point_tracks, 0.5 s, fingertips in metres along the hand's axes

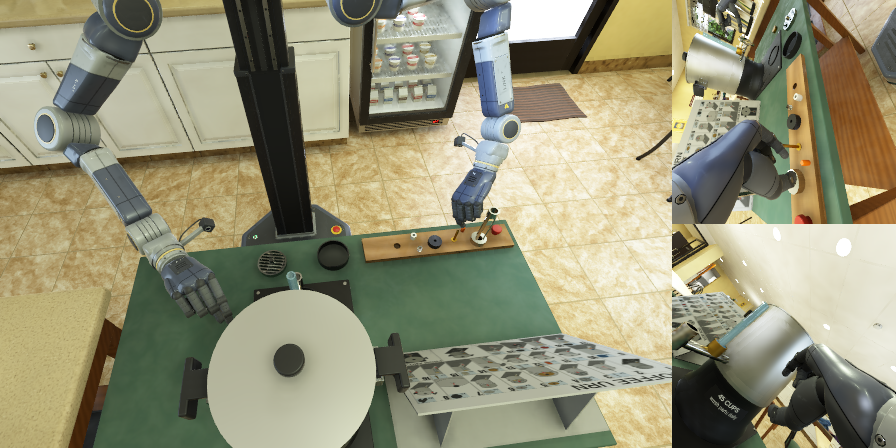R -208 172 648, 48 87 12, 52 -18 -83, 30, tips 15 15 124, 15 78 125, 7 44 74, -10 40 66, -21 39 59. L 345 -11 917, 26 81 53, 81 -48 34, 10, tips 15 -29 124, 15 -65 125, 6 -43 75, -10 -40 66, -22 -39 59. Base. Camera 807, -2 -59 -81
0: (188.0, 260.4, 0.634)
1: (219.2, 315.3, 0.669)
2: (226.1, 316.4, 0.627)
3 thumb: (0.015, 0.015, 0.124)
4 index: (0.015, 0.078, 0.125)
5 middle: (0.007, 0.044, 0.074)
6 ring: (-0.010, 0.040, 0.066)
7 little: (-0.021, 0.039, 0.059)
10: (463.9, 178.9, 0.853)
11: (470.6, 216.2, 0.922)
12: (462.8, 221.7, 0.912)
13 thumb: (0.015, -0.029, 0.124)
14 index: (0.015, -0.065, 0.125)
15 middle: (0.006, -0.043, 0.075)
16 ring: (-0.010, -0.040, 0.066)
17 little: (-0.022, -0.039, 0.059)
base: (0.000, 0.000, 0.000)

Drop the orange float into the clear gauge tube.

0: (188.1, 260.4, 0.634)
1: (219.3, 315.3, 0.669)
2: (226.3, 316.4, 0.627)
3 thumb: (0.015, 0.016, 0.124)
4 index: (0.015, 0.077, 0.125)
7 little: (-0.021, 0.039, 0.058)
10: (460.9, 182.4, 0.866)
11: (468.3, 218.9, 0.934)
12: (460.5, 224.4, 0.924)
16 ring: (-0.010, -0.041, 0.066)
17 little: (-0.021, -0.039, 0.059)
